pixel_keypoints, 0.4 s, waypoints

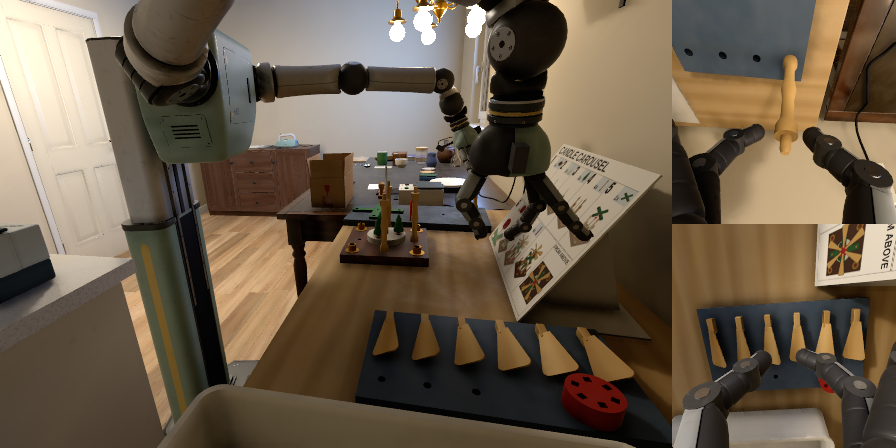R 227 6 478, 8 89 45, 97 3 -23, 21, tips 0 -20 145, 23 100 132, 0 19 147, -23 99 132. L 473 -184 1133, 42 89 15, 30 -29 91, 35, tips 0 27 145, 23 -100 132, 0 -26 147, -23 -102 129. Base. Camera 371, -5 -95 -32

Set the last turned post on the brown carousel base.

R671378500641503501675505499t500500500i500503497m500500500r500504496 L625369502638417498640421506t500501500i500497497m500500500r500500500 B500500500
